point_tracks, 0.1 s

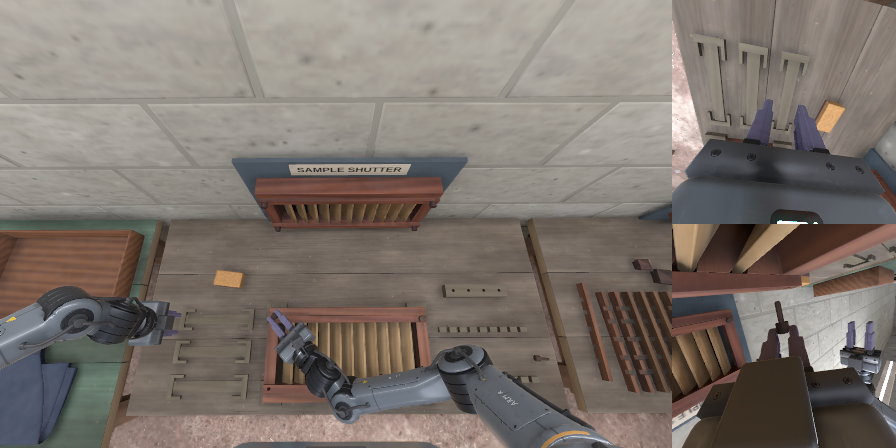R -173 267 778, -68 -52 52, -70 66 -26, 16. L -435 265 725, -2 36 93, 0 -93 36, 32. Base. Head 0 69. Camera 943, 0 -36 -93
0: (300.2, 348.4, 0.715)
1: (279.3, 311.8, 0.782)
2: (269.7, 321.3, 0.773)
10: (142.5, 321.5, 0.613)
11: (173.6, 312.4, 0.734)
12: (169.2, 333.3, 0.715)
base: (0.000, 0.000, 0.000)
head: (-0.002, 1.200)

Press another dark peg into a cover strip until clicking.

0: (300.6, 348.5, 0.718)
1: (277.6, 314.1, 0.783)
2: (272.2, 319.4, 0.778)
10: (142.5, 321.5, 0.613)
11: (173.6, 312.5, 0.734)
12: (169.2, 333.4, 0.715)
